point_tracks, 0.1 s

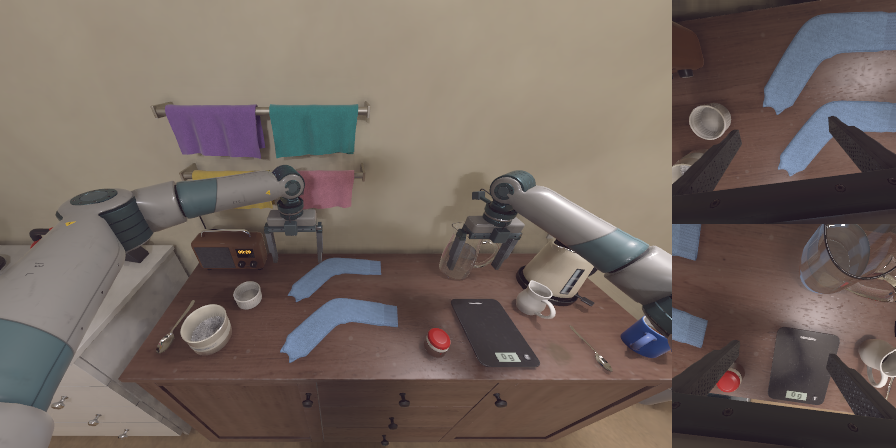R 419 124 683, 0 82 58, 100 -1 1, 128. L -121 106 709, 0 82 58, 100 -1 1, 128. Base. Head 0 35. Camera 802, 0 -82 -58
0: (488.0, 232.5, 0.613)
1: (448.4, 263.9, 0.682)
2: (496.5, 263.4, 0.683)
10: (292.6, 225.9, 0.640)
11: (320.2, 256.3, 0.710)
12: (273.3, 256.8, 0.708)
base: (0.000, 0.000, 0.000)
head: (0.000, 0.610)

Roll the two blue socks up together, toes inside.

0: (486.2, 232.4, 0.614)
1: (446.7, 263.7, 0.683)
2: (494.8, 263.2, 0.684)
10: (292.2, 226.3, 0.639)
11: (319.9, 256.5, 0.710)
12: (272.9, 257.4, 0.707)
head: (-0.002, 0.610)
